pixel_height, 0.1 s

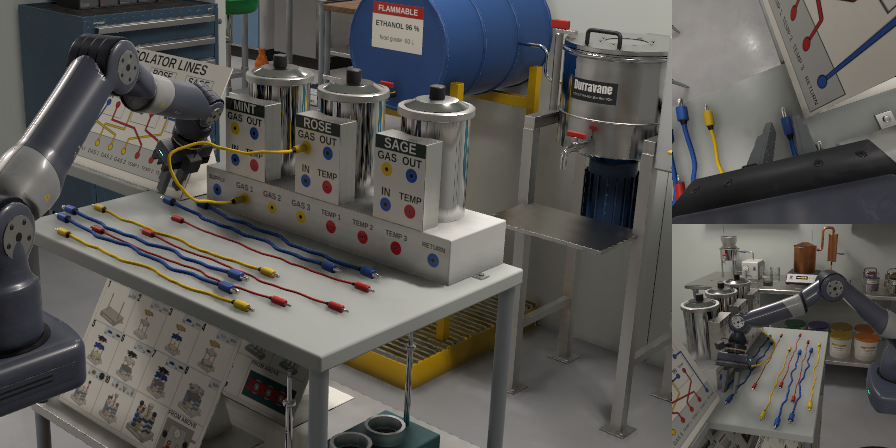R -330 659 2178, -35 85 38, 73 0 68, 27. Base. Camera 703, 1 32 95, 100 -2 0

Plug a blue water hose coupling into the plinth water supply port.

R169190032 B500500500
